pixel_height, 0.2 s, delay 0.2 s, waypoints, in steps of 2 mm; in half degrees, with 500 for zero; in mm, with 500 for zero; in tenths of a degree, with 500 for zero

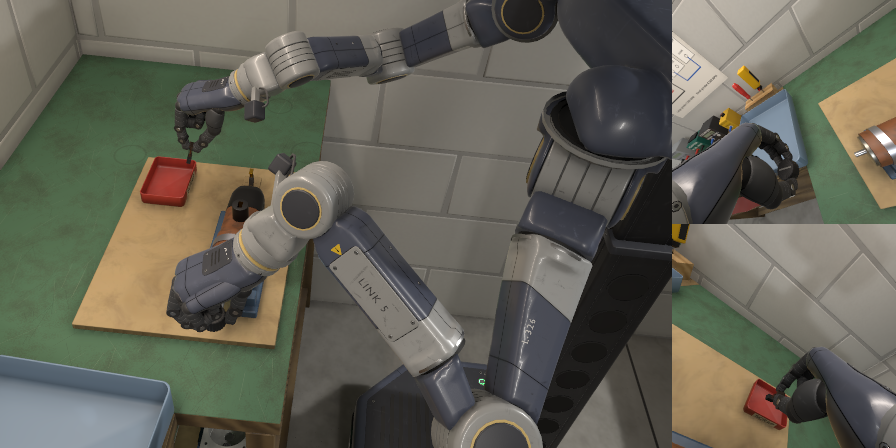R -192 668 857, -26 97 3, -96 -26 11, 0, tips 15 38 124, 17 54 125, 6 45 63, -10 43 56, -22 42 51. L -104 641 482, 0 100 0, 100 0 9, 21, tips 15 -27 124, 24 -64 125, 6 -63 125, -10 -43 56, -22 -42 51. Base. Camera 1685, 5 70 71, 100 -8 0

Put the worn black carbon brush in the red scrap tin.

R175138500501498509500t501514495i501489496r500499500l500500500 L212315522500500500485t502480494i498509497m500509497r500500500l501501501 B500500500
